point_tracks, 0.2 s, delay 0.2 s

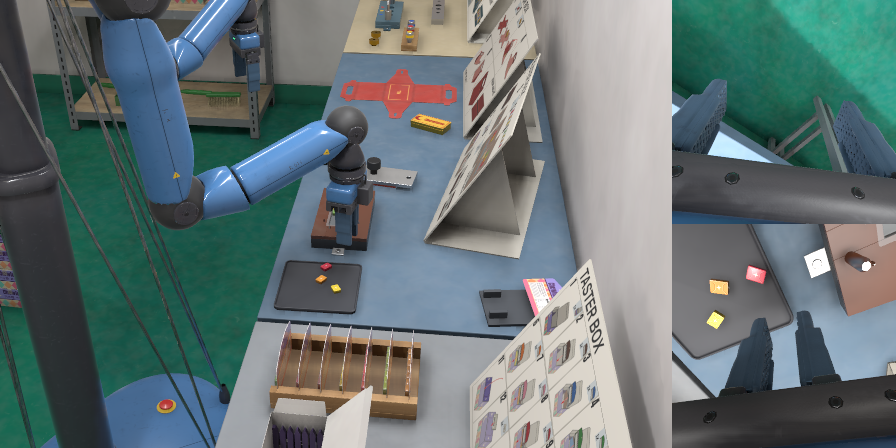R 21 18 1620, 1 84 54, 34 -51 79, 24. L -219 -358 2111, 1 84 54, -40 -49 78, 94. Base. Camera 965, -1 -84 -54
0: (346.0, 177.4, 1.556)
1: (342.4, 238.7, 1.603)
2: (349.9, 226.6, 1.638)
10: (242.7, 30.7, 2.046)
11: (238.8, 69.6, 2.155)
12: (253.6, 86.1, 2.067)
base: (0.000, 0.000, 0.000)

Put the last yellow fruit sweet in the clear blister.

0: (341.1, 191.5, 1.529)
1: (340.8, 254.4, 1.573)
2: (341.6, 240.3, 1.613)
10: (242.7, 30.7, 2.046)
11: (238.8, 69.5, 2.155)
12: (253.6, 86.1, 2.067)
